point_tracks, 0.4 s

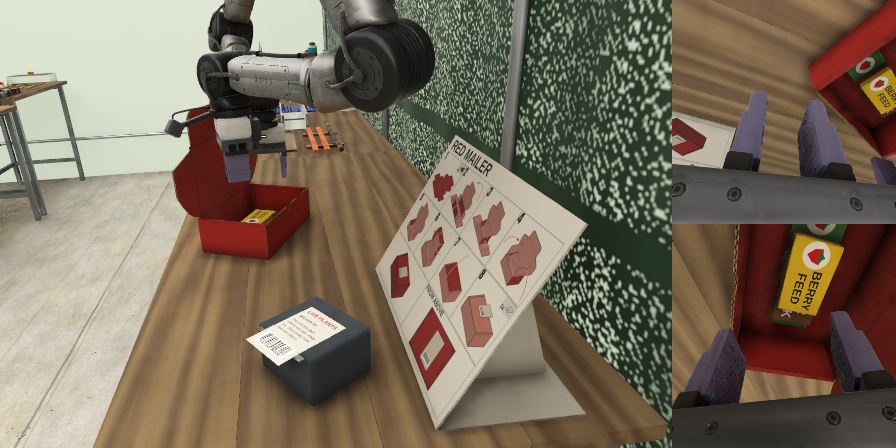R -158 -118 1126, 3 92 39, -99 7 -9, 68. L -180 -95 913, 4 92 39, -31 -36 88, 28. Base. Camera 1277, -4 -92 -39
0: (260.3, 117.4, 1.079)
1: (284.6, 169.6, 1.130)
2: (245.2, 172.0, 1.122)
10: (228.8, 104.5, 0.866)
11: (234.9, 167.5, 0.934)
12: (238.5, 174.6, 0.892)
base: (0.000, 0.000, 0.000)

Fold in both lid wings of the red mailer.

0: (296.9, 97.3, 1.108)
1: (296.2, 150.0, 1.164)
2: (278.2, 149.2, 1.133)
10: (211.9, 98.9, 0.876)
11: (225.1, 159.8, 0.950)
12: (212.4, 168.5, 0.905)
